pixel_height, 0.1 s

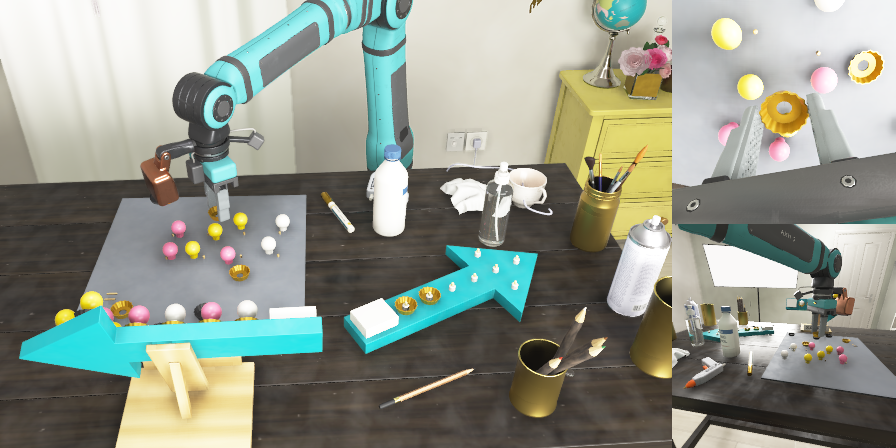R -227 730 1022, -1 100 0, 54 1 -84, 38. Camera 834, 0 60 80, 100 0 0

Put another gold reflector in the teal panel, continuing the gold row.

R255212110500502499497
